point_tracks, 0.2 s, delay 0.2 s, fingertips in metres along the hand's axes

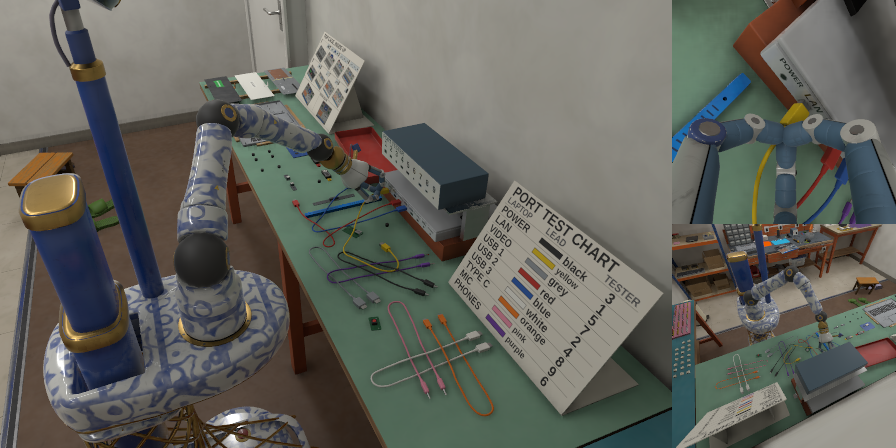R 127 -96 1630, 68 45 58, 56 18 -80, 0, tips 0 -7 133, 5 4 131, -7 6 134. Base. Camera 1722, -3 -82 -57
0: (350.8, 170.6, 1.560)
1: (375.5, 190.3, 1.638)
2: (379.7, 191.2, 1.622)
3 thumb: (0.000, -0.007, 0.133)
4 index: (0.005, 0.004, 0.131)
5 middle: (-0.007, 0.006, 0.134)
base: (0.000, 0.000, 0.000)

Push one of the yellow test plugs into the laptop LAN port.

0: (354.8, 170.0, 1.563)
1: (377.5, 189.3, 1.648)
2: (385.4, 191.0, 1.618)
3 thumb: (0.000, 0.013, 0.116)
4 index: (-0.017, -0.009, 0.108)
5 middle: (0.017, -0.010, 0.106)
